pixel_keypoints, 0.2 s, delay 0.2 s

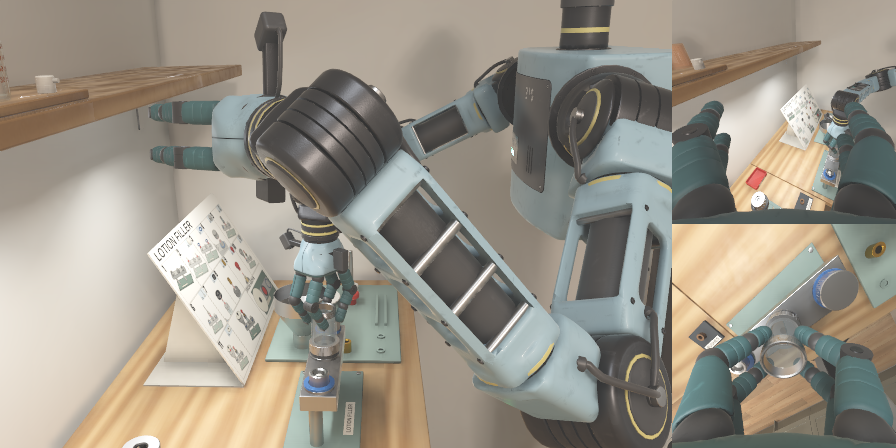R -20 149 985, 3 95 30, 69 -24 69, 21, tips 19 -19 130, 19 18 130, -19 18 130, -19 -19 130. L -96 -84 563, -42 -16 89, 91 -6 41, 112, tips 19 66 131, 19 -66 131, -19 -66 131, -19 66 131. Base. Camera 619, -3 -95 -30

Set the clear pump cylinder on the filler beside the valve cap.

R484533500479635514494635486t500509497i502486495m502486495r502514495 L438372500 B500500500
